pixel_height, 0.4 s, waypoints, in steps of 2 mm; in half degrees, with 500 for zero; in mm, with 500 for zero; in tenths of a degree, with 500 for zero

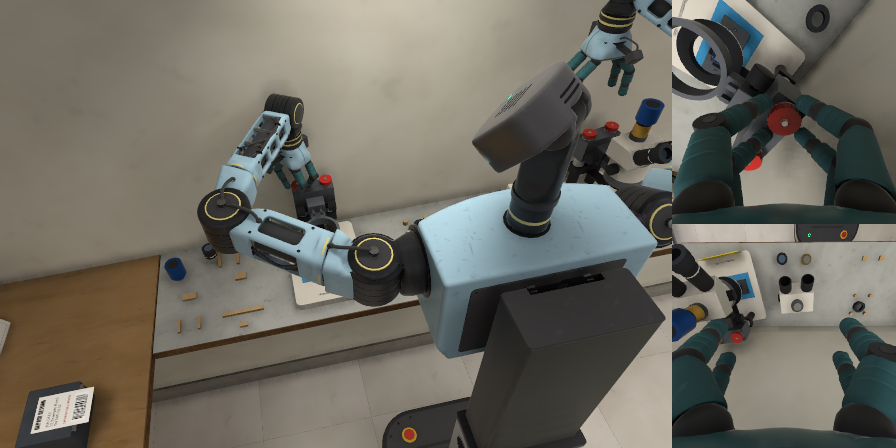R 485 584 883, 0 100 0, -98 0 -19, 101, tips 18 -59 131, 19 59 131, -19 59 131, -19 -59 131. L -158 805 892, -1 100 5, -74 -4 67, 20, tips 18 18 131, 19 -18 131, -19 -19 131, -19 19 131. Base. Camera 1875, -6 73 68, 100 8 0

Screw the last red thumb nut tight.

R590089645500500500500t500499500i500500500m500500500r500500501 L297183535500460498486t500493500i500507500m500508500r500493500 B500500500
